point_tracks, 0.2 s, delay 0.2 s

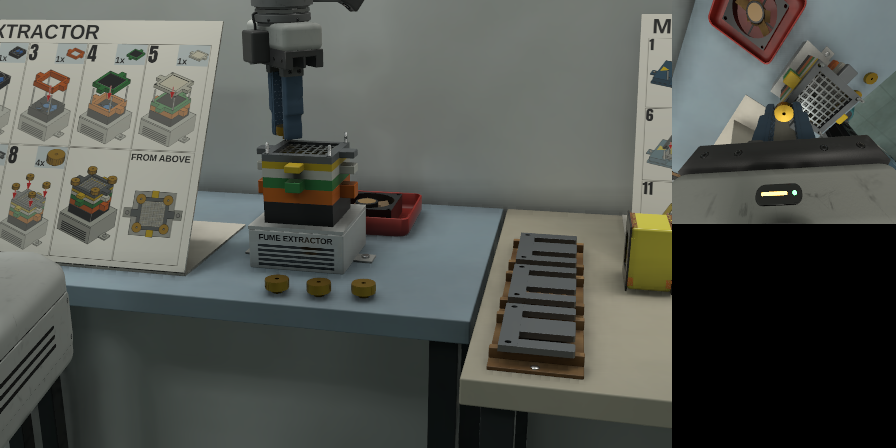R -58 -115 1032, 2 96 30, 46 25 -85, 23. Base. Camera 1141, -1 -96 -30
0: (281.8, 21.0, 0.997)
1: (278.3, 122.6, 1.050)
2: (293.5, 128.5, 1.014)
base: (0.000, 0.000, 0.000)

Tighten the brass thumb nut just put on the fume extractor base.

0: (282.4, 22.8, 0.998)
1: (278.8, 123.1, 1.059)
2: (293.4, 131.6, 1.006)
